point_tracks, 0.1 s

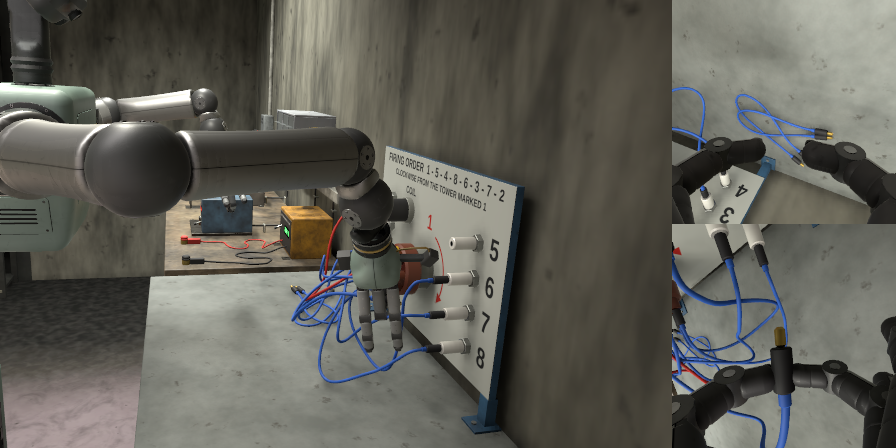R 79 134 955, 16 70 69, -5 71 -71, 8, tips 0 -14 128, 23 78 145, 0 11 130, -23 78 145. L -285 -35 1568, 24 97 -5, -27 11 96, 24, tips 0 22 129, 23 -102 129, 0 -20 130, -23 -103 129. Base. Camera 602, 6 -97 -23
0: (373.8, 255.3, 0.872)
1: (381.6, 296.2, 0.964)
2: (381.7, 309.4, 0.945)
3: (0.000, -0.014, 0.128)
4: (0.023, 0.078, 0.145)
5: (0.000, 0.011, 0.130)
6: (-0.023, 0.078, 0.145)
10: (222.0, 168.4, 1.574)
11: (231.1, 211.3, 1.590)
12: (232.6, 209.2, 1.547)
13: (0.000, 0.022, 0.129)
14: (0.023, -0.102, 0.129)
15: (0.000, -0.020, 0.130)
16: (-0.023, -0.103, 0.129)
base: (0.000, 0.000, 0.000)

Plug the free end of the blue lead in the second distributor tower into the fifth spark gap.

0: (383.1, 226.3, 0.860)
1: (389.4, 263.4, 0.961)
2: (391.2, 273.3, 0.949)
3: (0.000, 0.004, 0.116)
5: (0.000, -0.016, 0.108)
10: (221.9, 168.2, 1.573)
11: (231.0, 211.2, 1.589)
12: (232.5, 209.1, 1.547)
14: (0.023, -0.102, 0.130)
15: (0.000, -0.021, 0.130)
16: (-0.023, -0.102, 0.129)
